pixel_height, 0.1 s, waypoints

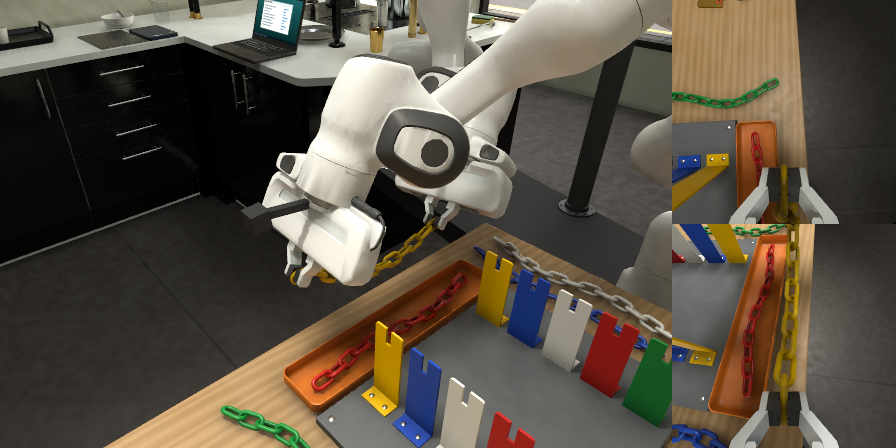R 161 470 736, -42 73 -55, -73 9 68, 6. L -55 414 526, -38 88 -29, -60 0 80, 6. Camera 570, -1 54 84, 100 2 0

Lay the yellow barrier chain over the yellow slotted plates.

R436208120496503491494 L306264178501500500495
